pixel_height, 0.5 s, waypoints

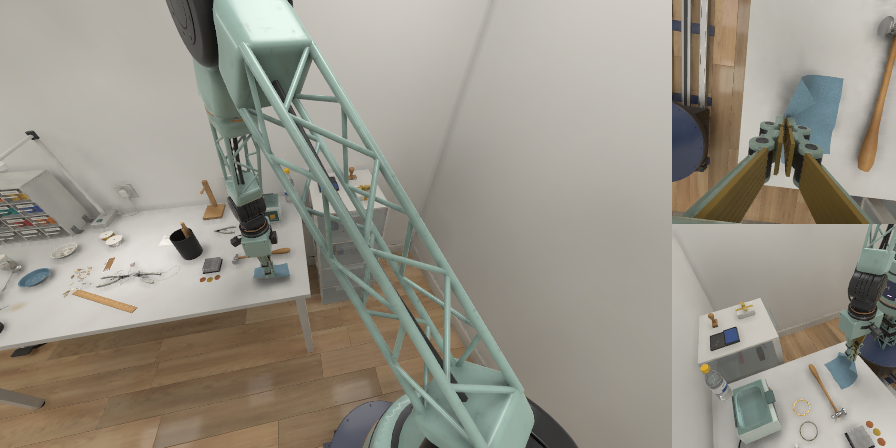R -266 747 536, 0 100 0, -19 0 98, 2. Camera 829, 0 67 74, 100 0 0

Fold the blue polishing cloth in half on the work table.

R269273078500500500498
